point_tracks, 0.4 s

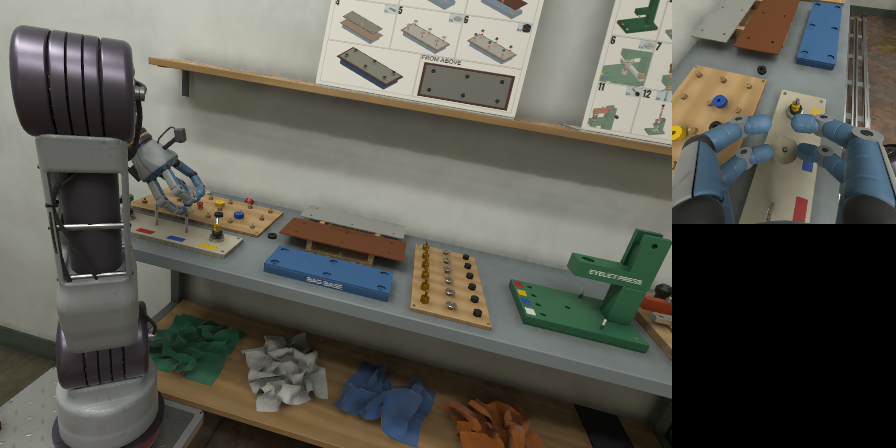R -293 -40 835, 59 74 33, 6 37 -93, 18, tips 18 -19 129, 18 15 128, -18 21 131, -18 -20 130. Base. Camera 379, 15 -92 -36
0: (151.5, 158.3, 0.796)
1: (196.4, 201.1, 0.853)
2: (191.6, 207.0, 0.818)
3: (0.018, -0.019, 0.129)
4: (0.018, 0.015, 0.128)
5: (-0.018, 0.021, 0.131)
6: (-0.018, -0.020, 0.130)
base: (0.000, 0.000, 0.000)

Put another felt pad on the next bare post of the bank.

0: (151.6, 170.4, 0.804)
1: (196.1, 212.0, 0.861)
2: (191.3, 218.2, 0.826)
5: (-0.018, 0.015, 0.128)
6: (-0.018, -0.015, 0.128)
